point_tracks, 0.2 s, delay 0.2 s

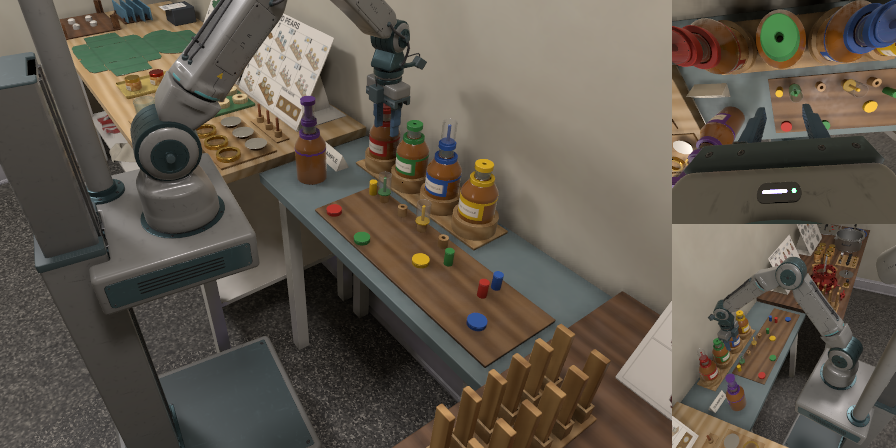R 124 -240 1296, 2 79 62, 55 50 -66, 52. Base. Camera 816, -2 -79 -61
0: (387.3, 79.0, 1.222)
1: (376.5, 120.1, 1.320)
2: (394.6, 131.2, 1.272)
base: (0.000, 0.000, 0.000)

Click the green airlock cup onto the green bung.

0: (386.0, 116.6, 1.243)
1: (375.5, 154.3, 1.340)
2: (393.3, 166.5, 1.293)
